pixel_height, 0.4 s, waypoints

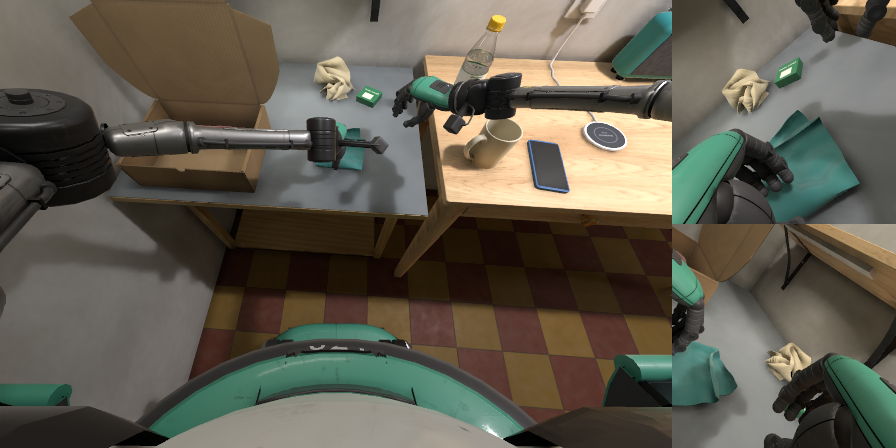R 166 442 523, -28 92 28, -65 -39 65, 20, tips 15 30 125, 21 64 126, 4 64 125, -13 65 121, -28 67 109. L 3 504 448, 2 99 11, -10 11 -99, 32, tips 15 -23 124, 21 -71 125, 4 -70 125, -13 -71 122, -28 -72 109. Base. Head 0 55. Camera 543, 0 89 46, 100 0 0

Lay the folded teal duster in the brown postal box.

R402116101500500500501t500500500i500500500m500500500r500499500l501500500 L339162020500500500501t500500500i500500500m500500500r500500500l500500500
